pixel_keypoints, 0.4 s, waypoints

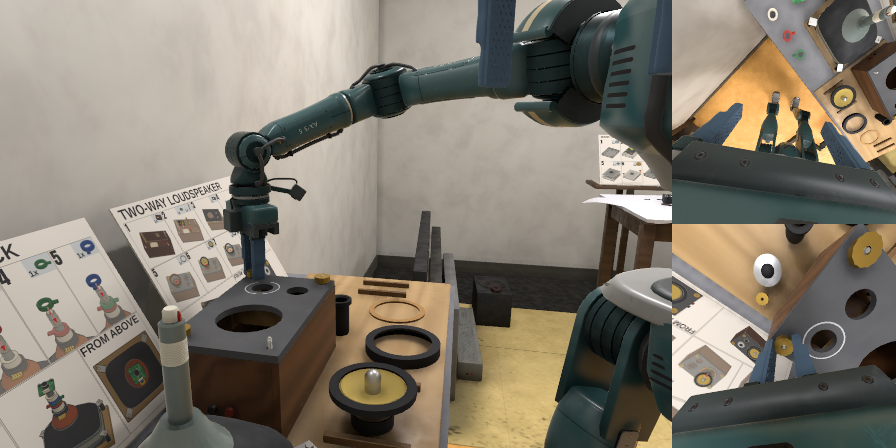R -144 81 838, 1 97 22, 58 18 -80, 23. L 131 -93 271, 1 97 23, -38 -21 90, 110. Base. Camera 417, -1 -97 -23

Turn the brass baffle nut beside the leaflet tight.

R414467500421565491415570509 L751062500 B500500500
